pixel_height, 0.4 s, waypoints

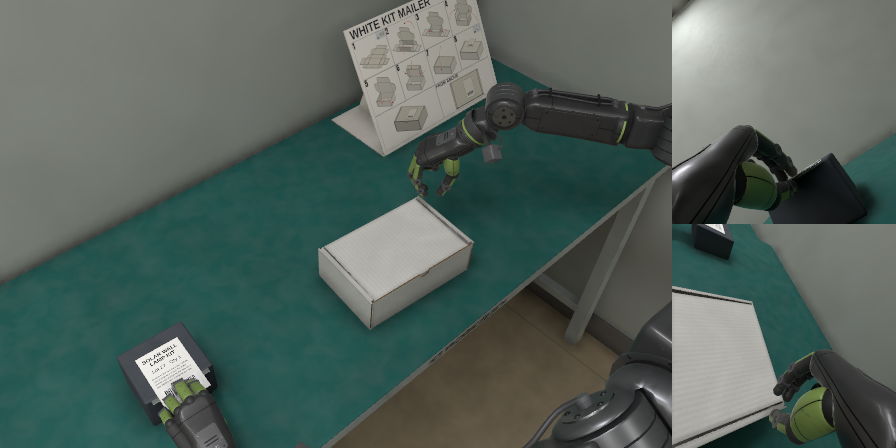R 189 853 930, 1 100 0, -99 1 15, 15, tips 15 32 124, 23 62 125, 7 62 125, -10 40 66, -21 39 60. L -231 910 523, -54 44 72, 27 90 -34, 1, tips 15 -38 125, 24 -54 126, 7 -54 126, -10 -40 66, -22 -39 60. Base. Camera 989, 0 71 70, 100 0 0

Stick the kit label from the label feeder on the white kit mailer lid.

R431188136500500500501i500500500m500500500r500500500l500500500 L189397085500500500499t506461477i494524489m498519488r500500495l501500496 B500500499
